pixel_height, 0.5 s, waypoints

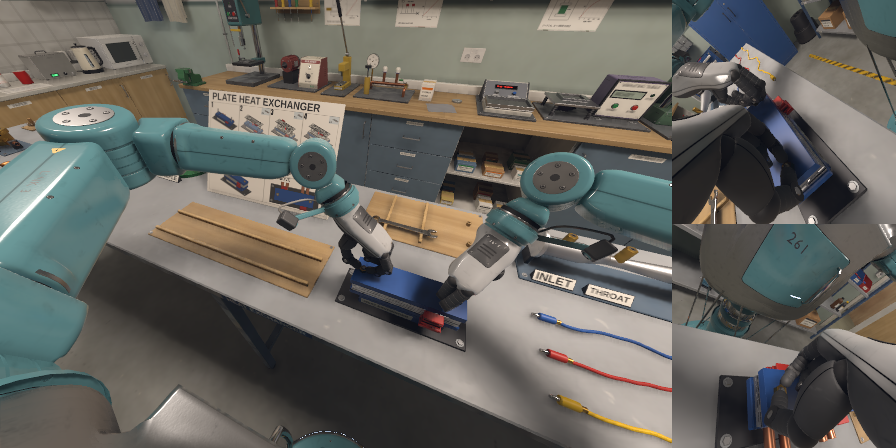R 205 364 186, 0 100 0, -86 0 -50, 2, tips 18 34 106, 18 58 109, 7 44 70. L 54 364 250, 0 100 0, -90 0 43, 2, tips 18 -33 106, 18 -57 108, 7 -44 71. Base. Head 22 44. Camera 440, 0 69 72, 100 0 0

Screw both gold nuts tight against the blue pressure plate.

R455299075500606500499t500506497i502492495m500500495 L363270075499617500498t500493497i501506497m500500495 B500500500
